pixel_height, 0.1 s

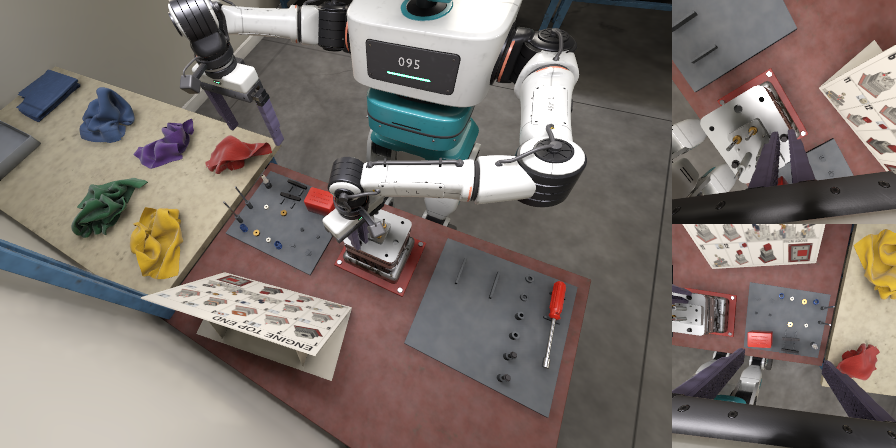R -272 507 535, 0 100 0, -88 0 48, 128. L -46 694 317, 0 100 -1, -76 -1 -64, 15. Base. Camera 866, -13 88 47, 99 15 0

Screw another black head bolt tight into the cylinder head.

R254130359 L358239172501441500501 B500500500
